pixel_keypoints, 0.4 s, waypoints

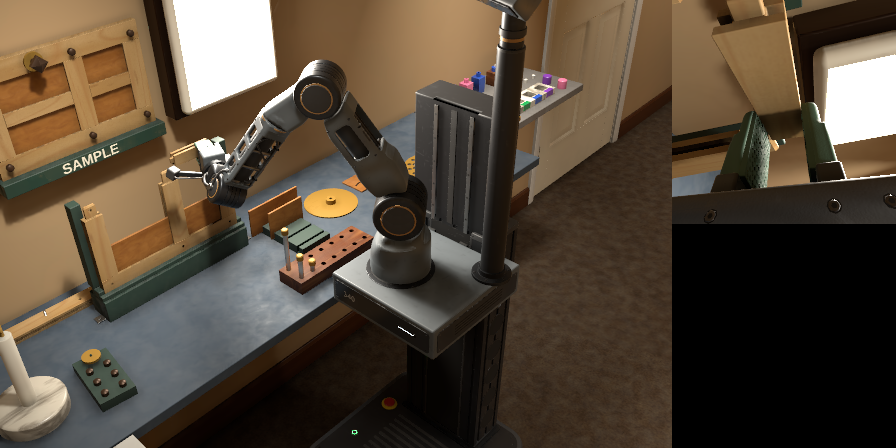R -322 -176 1770, -41 -54 74, -1 -80 -59, 29. Base. Camera 1964, -5 -83 -56

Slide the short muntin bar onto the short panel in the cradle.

R384440504370414502369403512 B500500500
